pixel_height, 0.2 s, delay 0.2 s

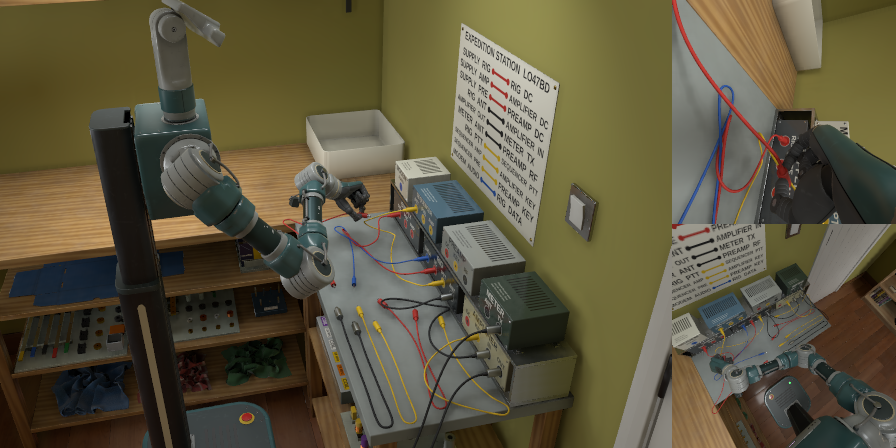R 66 935 1624, 63 76 -16, 26 -1 97, 3, tips 18 34 107, 19 58 109, 7 46 62, -10 43 56, -22 42 51. Base. Camera 1031, -1 51 86, 100 1 0

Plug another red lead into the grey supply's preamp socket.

R379212090503456501497t503523485i505479484m500500500r500500500l501499500
